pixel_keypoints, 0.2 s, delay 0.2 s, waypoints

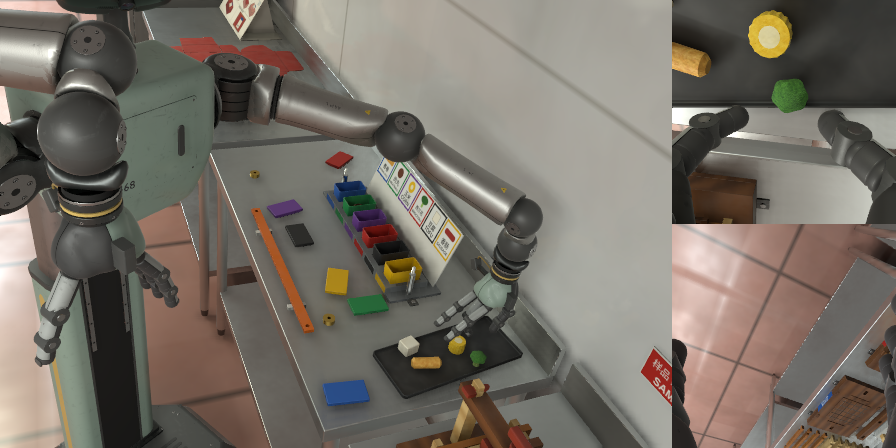R -260 105 756, -11 81 58, 63 -40 67, 126, tips 0 -75 145, 23 74 147, 0 74 147, -23 74 147. L 320 227 1462, -18 82 55, 92 -6 39, 45, tips 0 32 145, 23 -103 129, 0 -31 146, -23 -102 129. Base. Camera 1101, 11 -81 -58

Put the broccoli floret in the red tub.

R260512499 L661624509657681510630687509t500500500i500500500m500500501r500500501 B500500500
